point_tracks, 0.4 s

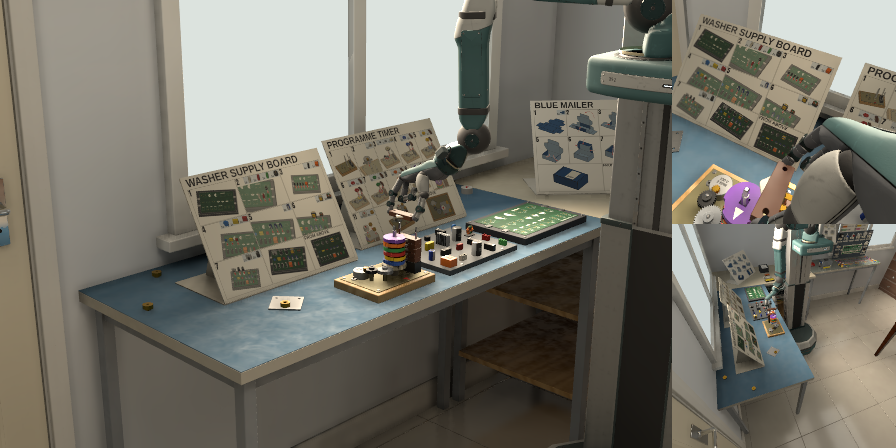R 157 -28 2302, -32 95 -2, -70 -22 68, 42, tips 16 8 125, 15 86 125, 7 45 63. Base. Camera 1625, -1 -95 -31
0: (419.0, 161.9, 2.304)
1: (412.8, 213.7, 2.281)
2: (392.7, 207.9, 2.323)
3: (0.016, 0.008, 0.125)
4: (0.015, 0.086, 0.125)
5: (0.007, 0.045, 0.063)
base: (0.000, 0.000, 0.000)

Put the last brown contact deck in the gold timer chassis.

0: (419.0, 162.1, 2.303)
1: (410.3, 213.1, 2.285)
2: (395.1, 208.8, 2.317)
3: (0.016, 0.018, 0.125)
4: (0.016, 0.076, 0.125)
base: (-0.019, 0.000, -0.008)
